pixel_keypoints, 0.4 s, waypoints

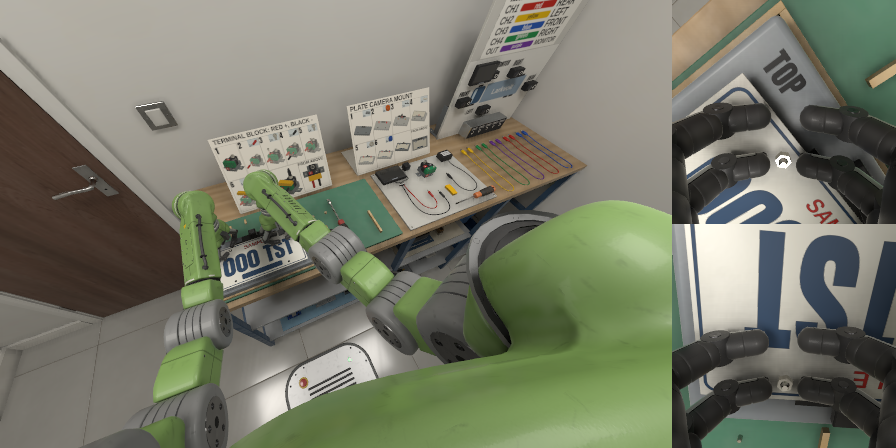R -199 50 819, 4 63 78, -87 40 -28, 17, tips 18 -16 130, 18 16 131, -18 17 130, -18 -16 130. L -390 91 791, -8 54 84, 24 -80 55, 17, tips 18 17 130, 18 -16 131, -18 -17 130, -18 17 131. Base. Camera 759, 0 -57 -82

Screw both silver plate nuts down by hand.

R438485505449510512447519508t500500500i500500500m500500500r500500500 L377511500t500499501i500500500m500499501r500500500 B500500500
